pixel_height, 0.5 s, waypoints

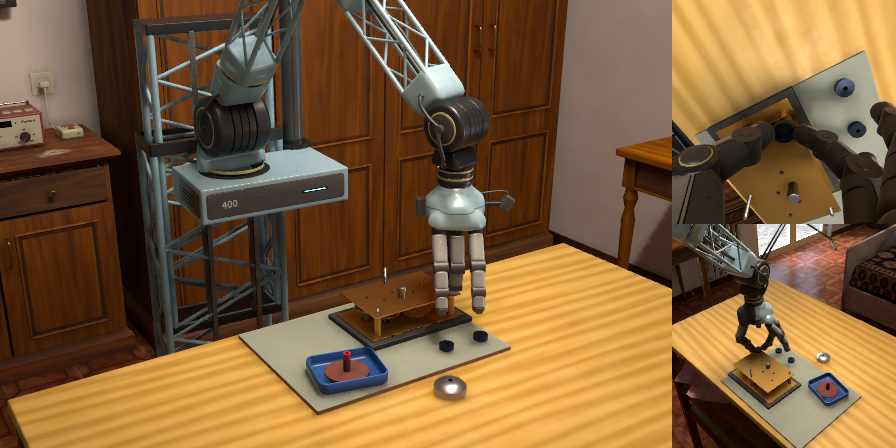R 196 612 1347, 1 100 0, 1 0 -100, 18, tips 0 -22 175, 30 95 176, 0 20 178, -30 95 177. Camera 699, 0 35 94, 100 1 0

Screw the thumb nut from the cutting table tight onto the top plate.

R451278087500447500505t500497500i500500500m500503499r500500500
